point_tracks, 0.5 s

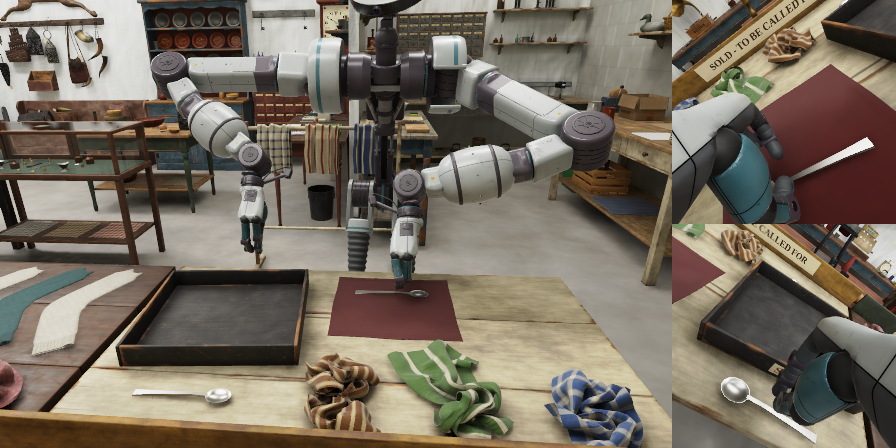R -226 63 1278, 1 94 35, -11 35 -93, 0, tips 21 51 153, 30 66 155, 6 64 154. L 165 153 1161, 1 93 36, 11 -35 93, 13, tips 24 -35 134, 26 -82 135, 8 -54 93. Base. Camera 1402, -2 -93 -36
0: (252.6, 205.1, 1.236)
1: (256.8, 243.7, 1.287)
2: (254.8, 246.5, 1.269)
3: (0.021, 0.051, 0.153)
4: (0.030, 0.066, 0.155)
5: (0.006, 0.064, 0.154)
10: (400.6, 239.4, 1.118)
11: (398.6, 279.2, 1.176)
12: (398.9, 285.2, 1.145)
13: (0.024, -0.035, 0.134)
14: (0.026, -0.082, 0.135)
15: (0.008, -0.054, 0.093)
base: (0.000, 0.000, 0.000)

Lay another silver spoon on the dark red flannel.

0: (252.6, 205.0, 1.235)
1: (256.7, 243.7, 1.287)
2: (254.8, 246.5, 1.268)
3: (0.021, 0.053, 0.153)
4: (0.030, 0.063, 0.154)
10: (407.9, 230.2, 1.108)
11: (405.6, 270.8, 1.166)
12: (406.1, 276.7, 1.135)
14: (0.026, -0.081, 0.135)
15: (0.008, -0.054, 0.092)
